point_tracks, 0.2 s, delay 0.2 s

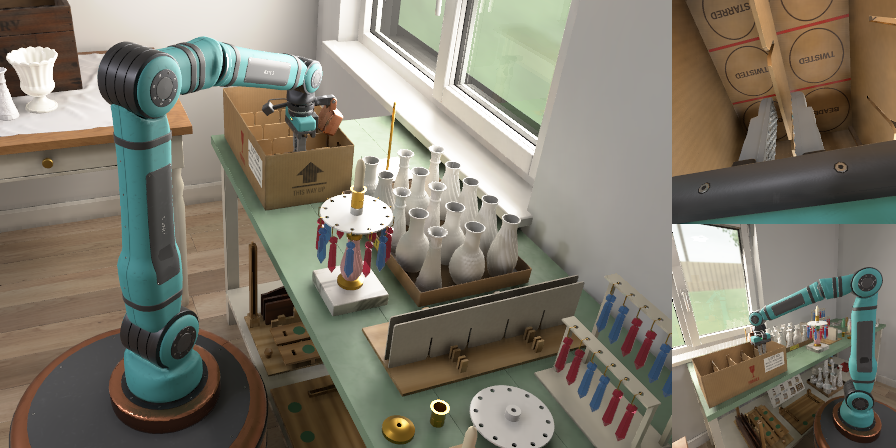R -99 -186 1832, -6 83 55, -36 -53 77, 16. Base. Camera 962, 6 -83 -55
0: (299.5, 111.9, 1.766)
1: (300.2, 156.4, 1.818)
2: (295.9, 150.3, 1.845)
base: (0.000, 0.000, 0.000)

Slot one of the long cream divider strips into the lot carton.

0: (300.2, 91.9, 1.736)
1: (300.9, 137.8, 1.788)
2: (296.6, 131.9, 1.815)
